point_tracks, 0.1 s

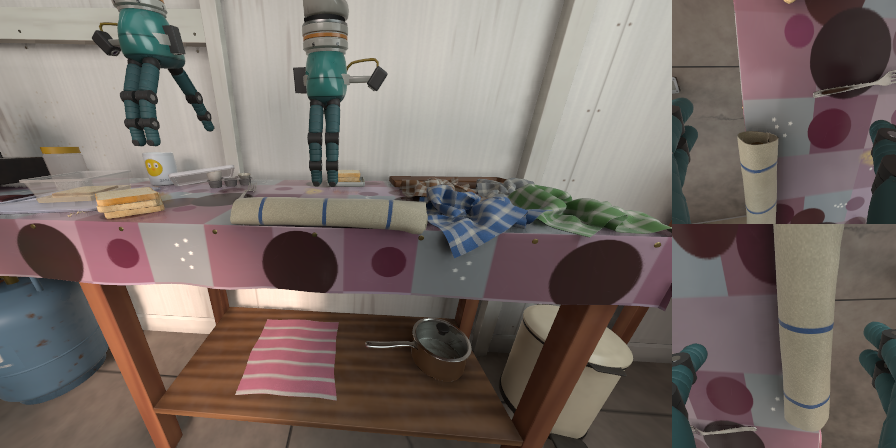R -10 -103 376, 2 87 50, -9 50 -86, 119, tips 0 -69 146, 12 68 147, -12 67 147. L -264 -163 383, 1 86 50, 11 -50 86, 126, tips 0 76 146, 12 -75 146, -12 -76 146. Base. Head 6 20. Camera 937, 0 -94 -35
0: (325.8, 76.3, 0.316)
1: (332.8, 152.1, 0.436)
2: (323.4, 174.6, 0.316)
3: (0.000, -0.069, 0.146)
4: (0.012, 0.068, 0.147)
5: (-0.012, 0.067, 0.147)
10: (150.6, 37.7, 0.323)
11: (206.3, 122.6, 0.446)
12: (145.1, 134.5, 0.320)
13: (0.000, 0.076, 0.146)
14: (0.012, -0.075, 0.146)
15: (-0.012, -0.076, 0.146)
base: (0.000, 0.000, 0.000)
head: (0.098, 0.352)

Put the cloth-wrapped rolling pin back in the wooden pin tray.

0: (325.7, 83.7, 0.315)
1: (332.4, 158.8, 0.427)
2: (324.1, 180.1, 0.323)
3: (0.000, -0.059, 0.146)
4: (0.012, 0.057, 0.147)
5: (-0.012, 0.056, 0.147)
10: (150.7, 37.8, 0.323)
11: (206.3, 122.6, 0.446)
12: (145.2, 134.6, 0.320)
14: (0.012, -0.074, 0.146)
15: (-0.012, -0.075, 0.147)
head: (0.100, 0.351)
